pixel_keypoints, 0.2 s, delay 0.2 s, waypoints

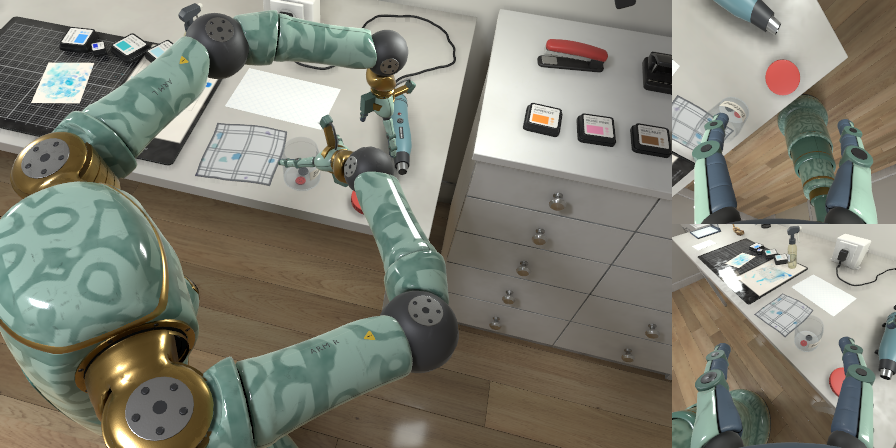R -42 -118 941, -50 -28 82, 82 -45 35, 83, tips 0 -50 96, 0 49 97. L 73 -155 1030, -1 59 81, 50 70 -51, 83, tips 0 50 96, 0 -49 97. Camera 926, 1 -59 -81

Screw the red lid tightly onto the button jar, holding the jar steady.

R511428528447427526498387525 L544307526554412524524357523
